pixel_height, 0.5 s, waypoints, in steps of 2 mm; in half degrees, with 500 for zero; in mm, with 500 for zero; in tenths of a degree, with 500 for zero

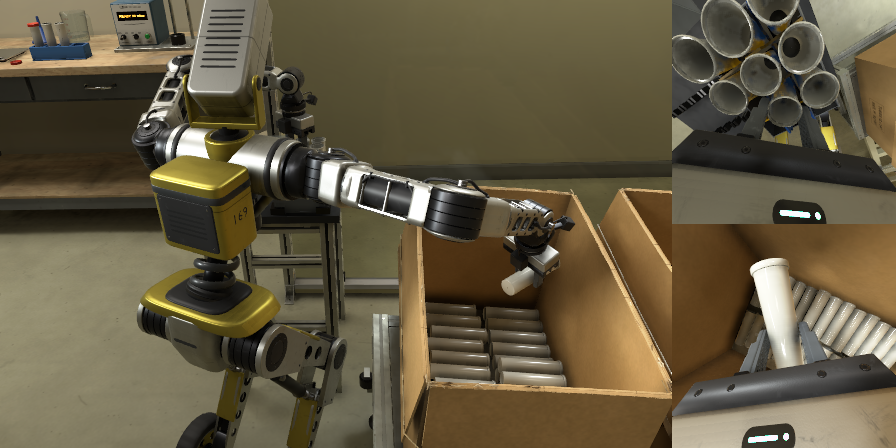R 404 753 1002, 19 92 34, 56 18 -81, 41. L -133 615 1410, 1 100 0, 68 -1 -74, 41. Base. Camera 1483, -2 51 86, 100 4 0

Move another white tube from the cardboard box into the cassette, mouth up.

R504221429519417485486 L297154433500500500515 B500500500
